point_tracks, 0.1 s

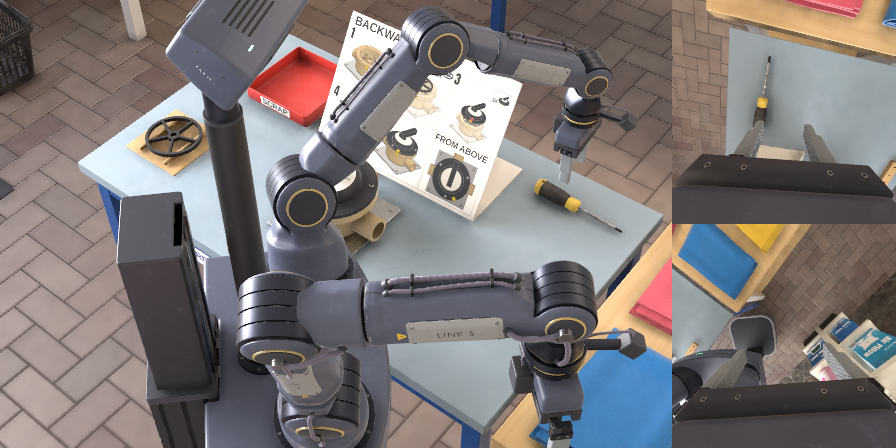R 253 235 1249, 5 68 73, 10 72 -68, 110. L 453 -111 1951, 5 69 72, -56 62 -55, 56. Base. Camera 1540, -5 -68 -73
0: (551.8, 357.8, 1.162)
1: (529.5, 371.3, 1.294)
2: (554.3, 461.9, 1.205)
10: (579.7, 117.3, 1.864)
11: (563.0, 177.0, 1.930)
12: (580.1, 153.5, 1.972)
base: (0.000, 0.000, 0.000)

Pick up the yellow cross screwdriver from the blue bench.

0: (551.8, 357.4, 1.162)
1: (529.5, 371.1, 1.294)
2: (554.3, 461.6, 1.205)
10: (581.4, 124.5, 1.912)
11: (564.2, 181.8, 1.980)
12: (583.2, 159.5, 2.019)
